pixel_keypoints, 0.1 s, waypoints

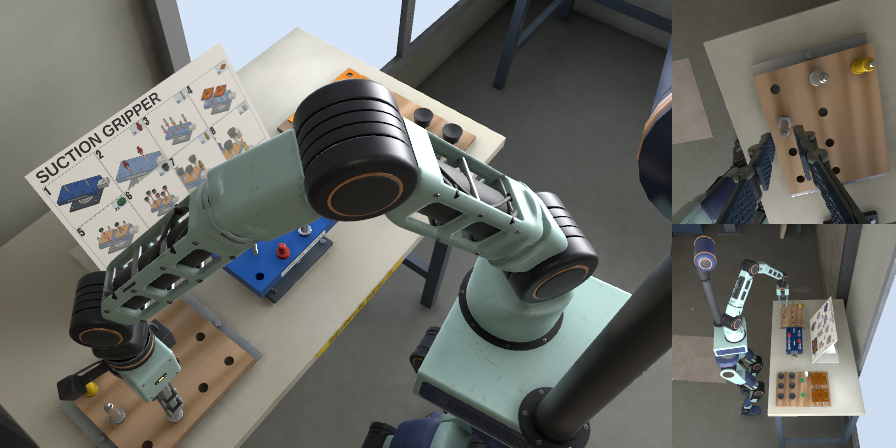R -256 256 895, -1 58 82, -78 -52 36, 28. Base. Camera 1794, 0 -57 -82

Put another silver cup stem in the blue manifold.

R309714510340774509318744509 B500500500
